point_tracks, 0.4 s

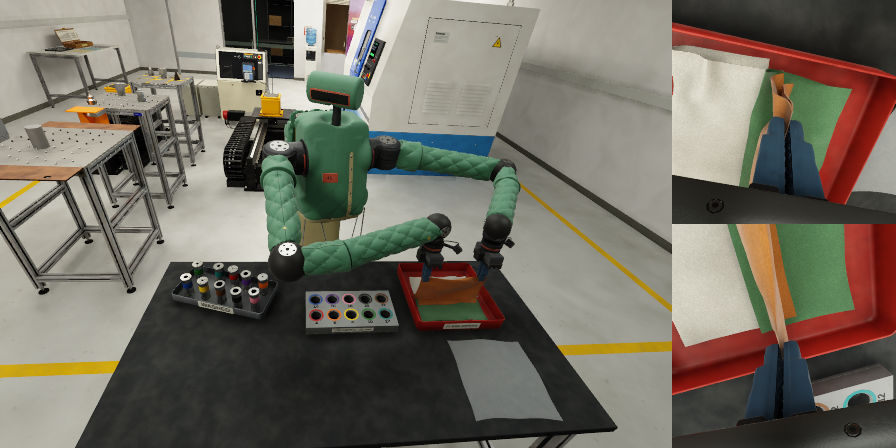R 321 193 1148, -7 89 45, 9 46 -88, 2. L 533 195 1172, -6 89 45, 9 45 -89, 2. Base. Camera 1747, 7 -83 -56
0: (431.0, 248.1, 1.093)
1: (423.2, 274.7, 1.158)
2: (425.3, 278.4, 1.138)
10: (489.1, 248.0, 1.118)
11: (481.5, 277.8, 1.162)
12: (478.5, 274.1, 1.181)
base: (0.000, 0.000, 0.000)

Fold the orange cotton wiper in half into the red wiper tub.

0: (424.2, 245.6, 1.156)
1: (418.6, 273.7, 1.205)
2: (420.5, 276.4, 1.186)
10: (479.5, 245.6, 1.179)
11: (474.6, 275.8, 1.209)
12: (471.9, 273.2, 1.229)
